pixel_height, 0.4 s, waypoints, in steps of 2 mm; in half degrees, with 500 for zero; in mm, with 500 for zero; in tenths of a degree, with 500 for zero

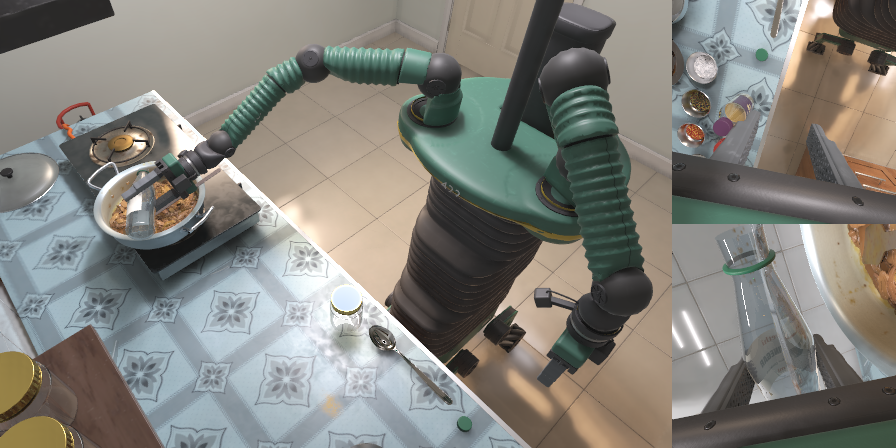R -499 861 778, -76 21 -61, 22 97 5, 60. L 392 822 345, 0 100 0, 71 0 71, 55. Base. Camera 1905, 0 77 64, 100 1 0

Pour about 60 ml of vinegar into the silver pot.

R135203523507498506495 L554365542500500500500 B500500500
